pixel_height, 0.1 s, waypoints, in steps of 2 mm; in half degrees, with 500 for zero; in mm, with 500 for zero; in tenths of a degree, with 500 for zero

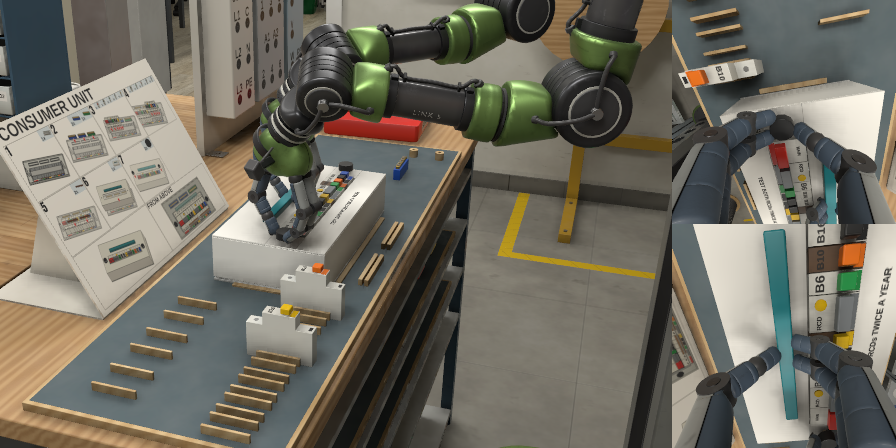R -68 527 1286, 1 100 0, 95 -1 -31, 9, tips 0 -11 143, 12 15 146, -12 15 146. L -69 522 1130, 0 100 0, -84 0 54, 17, tips 0 18 145, 12 -17 146, -12 -17 146. Base. Camera 1509, 1 41 91, 100 -1 0

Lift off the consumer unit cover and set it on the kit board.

R288187493501500500491t500536473i500468482m500465481 L282226494500500500485t500495498i500503499m500504499 B500500500
